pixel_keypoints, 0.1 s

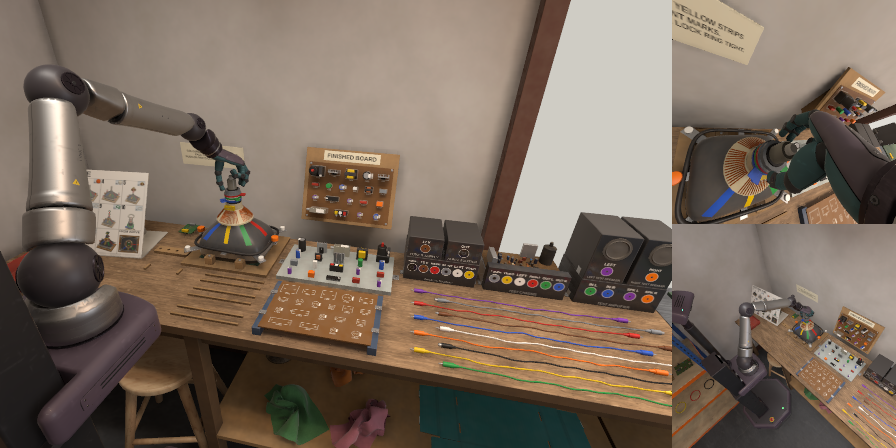R -347 -133 1182, -3 89 46, 71 -31 64, 56, tips 15 11 124, 24 83 126, 6 82 126, -10 40 66, -21 39 60. Base. Camera 708, 3 -89 -46

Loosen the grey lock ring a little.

R392392504388448507405441501t500506500i500492500m500495500l500500499 B500500500
